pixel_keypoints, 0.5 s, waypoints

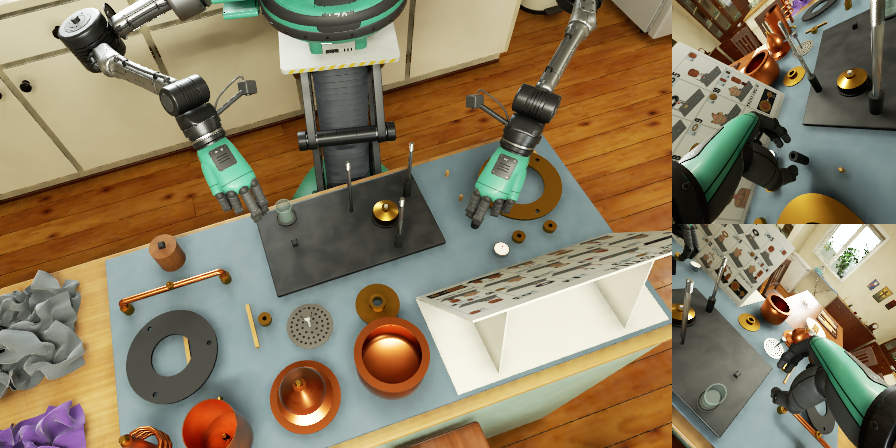R -154 -36 917, 13 61 78, 54 62 -57, 30, tips 15 24 124, 23 70 125, 6 70 125, -10 40 66, -21 39 60. L 288 -36 985, 7 52 85, 53 -74 41, 35, tips 15 -22 124, 24 -72 125, 7 -72 125, -10 -40 66, -21 -39 60. Base. Camera 929, -7 -51 -85

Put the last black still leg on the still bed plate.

R397400500411459498421481502t500499500i500500500m500500500r500500500l500500500 L652435535646474530635500533t500500500i500500500m500501500r500500500l500500500
